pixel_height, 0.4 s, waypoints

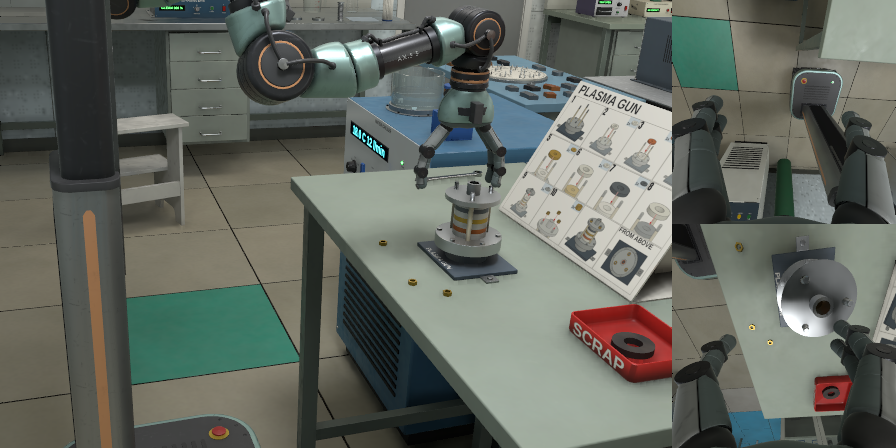R 216 391 1202, 0 100 0, 96 0 27, 108, tips 0 -64 146, 12 62 147, -12 62 147. L -161 329 1730, 0 100 0, 33 0 -94, 126, tips 0 75 145, 12 -74 147, -12 -74 147. Base. Camera 554, 2 37 93, 100 -4 0

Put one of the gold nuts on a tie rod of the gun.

R425204139500516500473t500511500i500482498m500481498 L256068225500500500500 B500500500
